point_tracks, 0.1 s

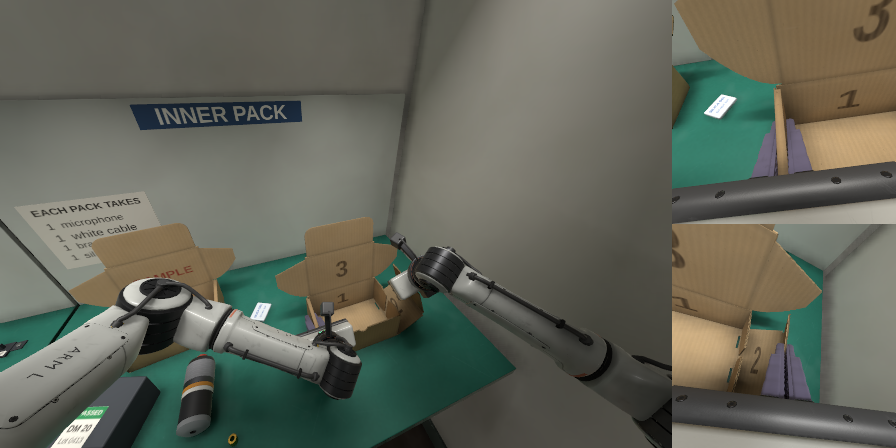R 193 157 622, 8 31 95, 87 -48 9, 2. L -68 265 620, -29 8 96, 94 -19 30, 9. Base. Camera 589, 0 -85 -53
0: (415.9, 275.6, 0.508)
1: (401.0, 281.5, 0.621)
2: (407.7, 277.5, 0.623)
10: (320.3, 336.2, 0.506)
11: (315.7, 317.0, 0.624)
12: (305.5, 320.3, 0.616)
base: (0.000, 0.000, 0.000)

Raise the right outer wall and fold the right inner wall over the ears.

0: (403.7, 275.0, 0.491)
1: (393.4, 279.7, 0.605)
2: (399.5, 275.6, 0.606)
10: (320.5, 336.3, 0.507)
11: (314.0, 317.8, 0.625)
12: (307.0, 320.1, 0.619)
